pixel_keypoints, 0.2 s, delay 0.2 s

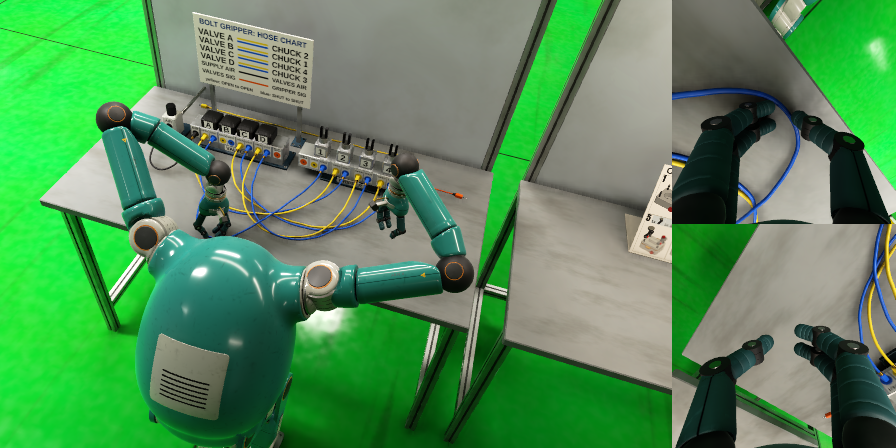R 153 15 1563, -10 69 72, -46 -67 58, 22, tips 0 -20 146, 12 20 147, -12 19 147. L -387 27 1686, -23 73 65, -85 17 -49, 17, tips 0 17 146, 12 -18 146, -12 -16 147. Base. Camera 1293, 8 -68 -73

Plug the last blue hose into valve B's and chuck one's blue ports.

R559461500555512502549500498t500500500i500501500m500500500 L378466498370511500379508497t500501500i500502500m500499500 B500500500
